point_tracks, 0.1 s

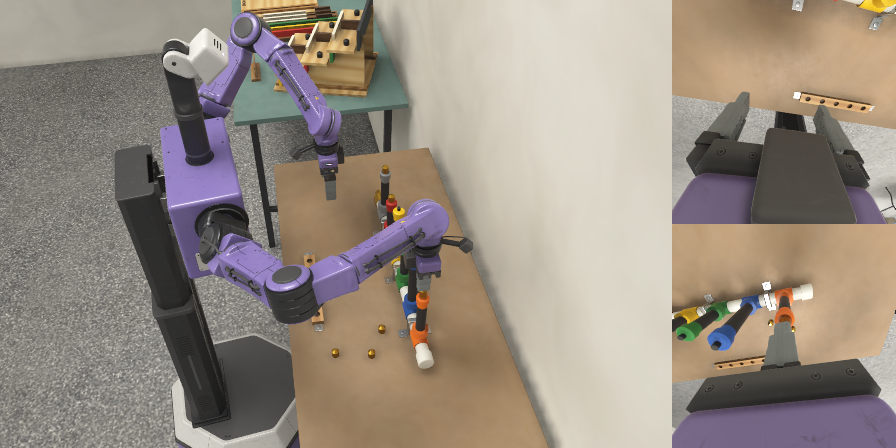R 203 141 1436, 5 72 69, 13 68 -72, 0. L -20 -113 1752, 4 72 69, 13 68 -72, 94. Base. Camera 2146, -4 -72 -69
0: (424.8, 247.8, 1.354)
1: (421.4, 280.5, 1.444)
2: (423.4, 287.0, 1.429)
10: (325.6, 148.9, 1.669)
11: (330.3, 196.0, 1.711)
12: (325.5, 170.7, 1.793)
base: (0.000, 0.000, 0.000)

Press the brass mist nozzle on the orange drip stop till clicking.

0: (425.6, 253.5, 1.364)
1: (421.3, 285.7, 1.454)
2: (423.3, 292.1, 1.440)
10: (326.9, 149.4, 1.669)
11: (331.4, 196.4, 1.711)
12: (326.6, 171.1, 1.793)
